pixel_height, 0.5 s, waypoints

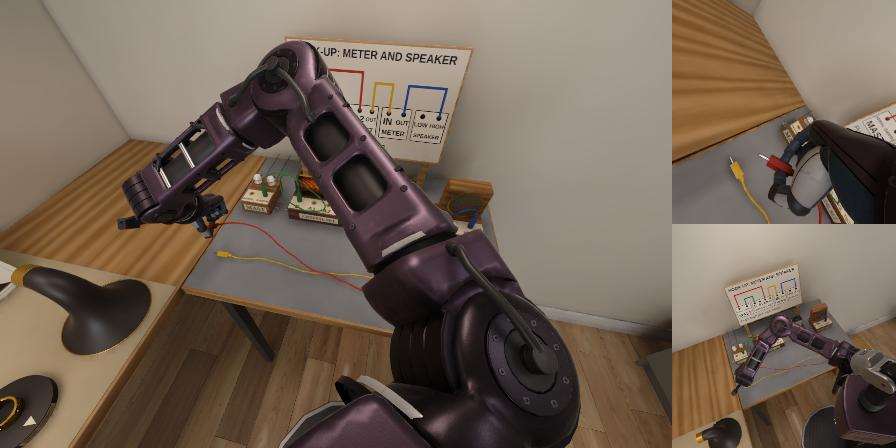R -270 445 376, 13 99 -2, -12 3 99, 4, tips 14 26 91, 16 46 91, 5 38 53, -8 35 47, -18 34 43. Base. Head -46 49. Camera 559, 0 75 66, 100 0 0

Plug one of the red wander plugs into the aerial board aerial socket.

R217196153514463459496t501510494i502490495m500500500r499501499l500501499 B500500500
